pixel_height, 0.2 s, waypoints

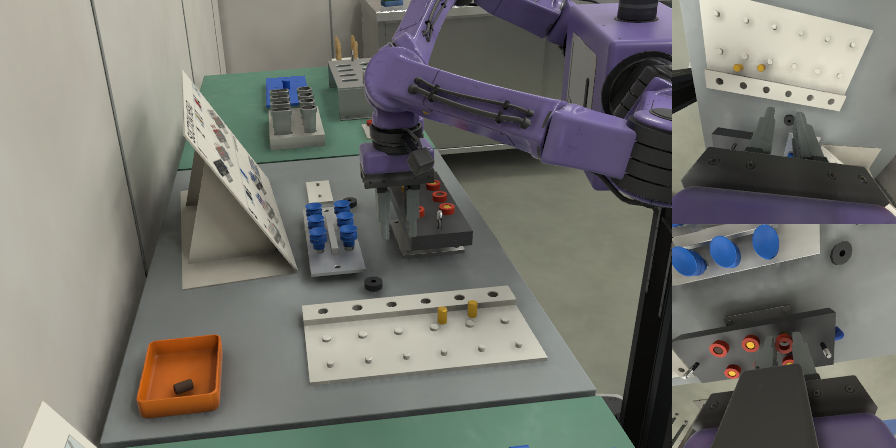R 99 491 1178, 0 100 0, -10 0 100, 25. L 64 449 889, 0 100 0, -100 0 -10, 28. Base. Camera 595, -2 44 90, 100 5 0

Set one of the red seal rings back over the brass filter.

R404179095500499500496 L397226146500500501500 B500500500
